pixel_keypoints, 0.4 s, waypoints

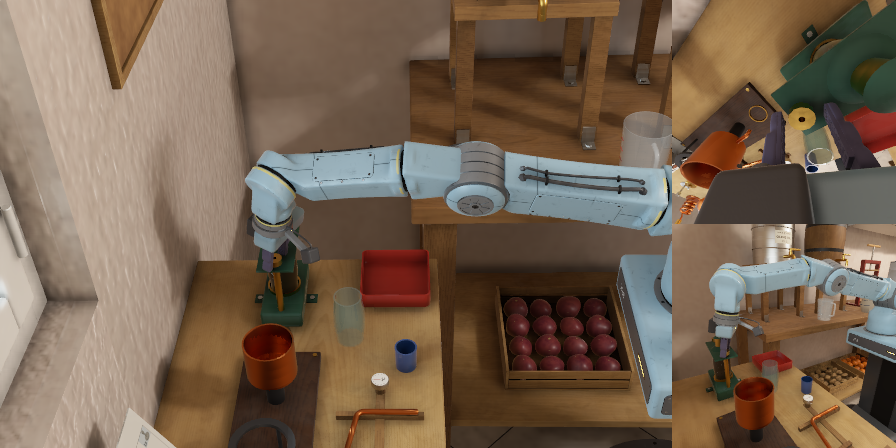R -119 70 1619, -11 74 67, 49 -55 68, 40. Camera 1224, -6 -78 -62

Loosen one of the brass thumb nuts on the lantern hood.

R434477504414551514444547497
